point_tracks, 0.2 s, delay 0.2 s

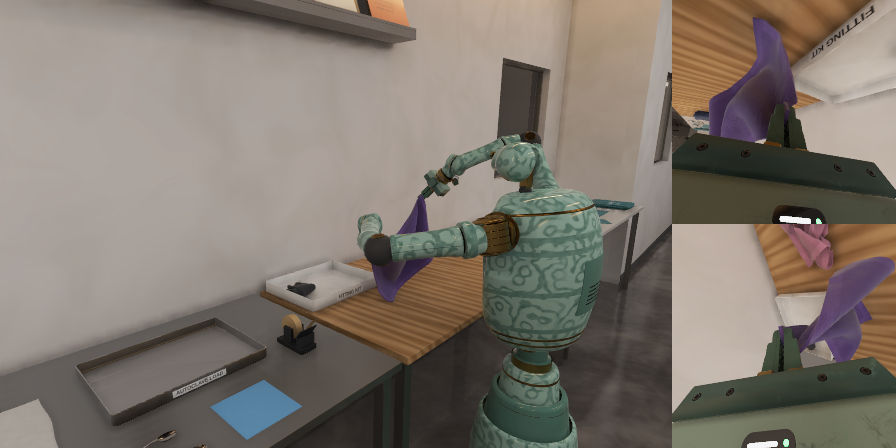R 371 -114 1835, -57 61 56, 45 79 -41, 3. L 154 115 1683, 16 54 83, -94 -18 29, 3. Base. Camera 706, -1 -98 -22
0: (440.1, 178.2, 1.768)
1: (419.2, 194.6, 1.839)
2: (422.0, 198.7, 1.830)
10: (371.2, 236.5, 1.584)
11: (371.0, 251.4, 1.687)
12: (376.5, 252.5, 1.680)
base: (0.000, 0.000, 0.000)

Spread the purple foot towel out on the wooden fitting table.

0: (439.2, 181.3, 1.784)
1: (419.0, 197.8, 1.857)
2: (421.5, 201.3, 1.849)
10: (370.5, 226.5, 1.573)
11: (366.7, 244.1, 1.671)
12: (371.4, 246.0, 1.665)
